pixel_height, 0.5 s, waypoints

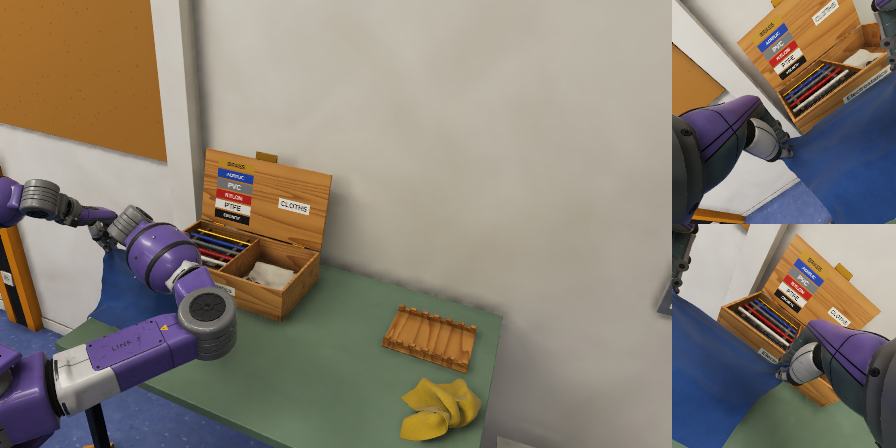R -348 631 953, 5 99 15, 31 -16 94, 0, tips 15 41 125, 21 51 126, 4 47 125, -12 47 121. L -536 630 1036, 7 99 14, -47 16 -87, 0, tips 15 -38 126, 22 -50 125, 5 -49 127, -12 -47 121. Base. Camera 787, 3 46 89, 100 -6 0

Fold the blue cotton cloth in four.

R184273122506500498500t501513495i499491496m500496498r500500500 L120251123505500497500t502484495i499507498m500506497r500500500
